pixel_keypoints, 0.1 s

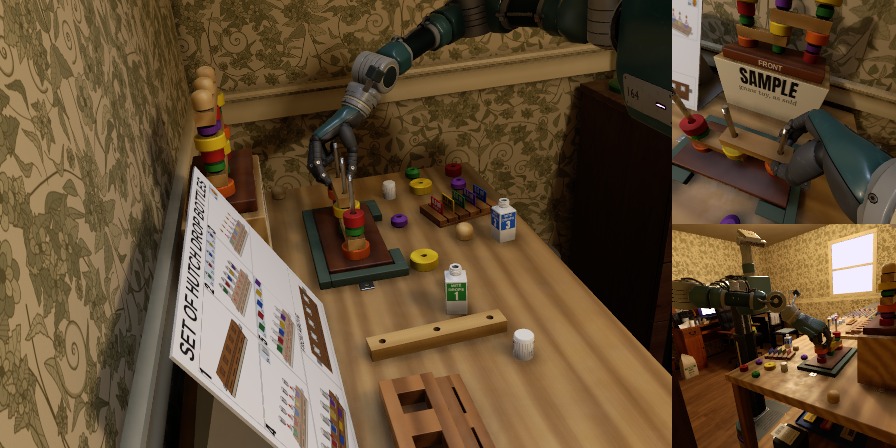R 1 -88 1209, 14 99 0, -99 14 -9, 24, tips 15 25 124, 24 64 125, 6 64 125, -10 43 56, -22 42 51. Base. Camera 572, -10 -89 -45

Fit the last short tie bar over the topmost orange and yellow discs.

R491337500507429500492431501t502518495i498490497m500494498r500500500l501499501
